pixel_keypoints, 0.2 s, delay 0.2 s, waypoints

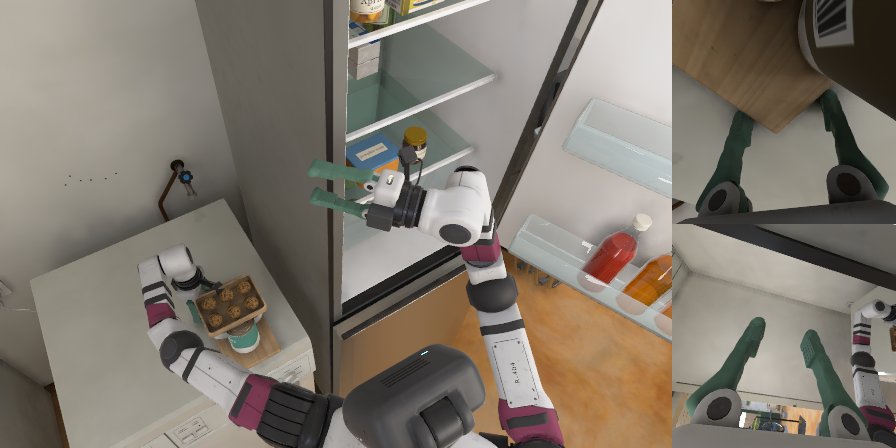R -24 -61 695, -95 -25 19, 0 61 79, 47. L -364 214 1259, 6 62 79, -6 79 -61, 86. Camera 1145, 0 -61 -79

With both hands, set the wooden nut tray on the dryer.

R561468500484417498485461499 L361584496370642499378594495
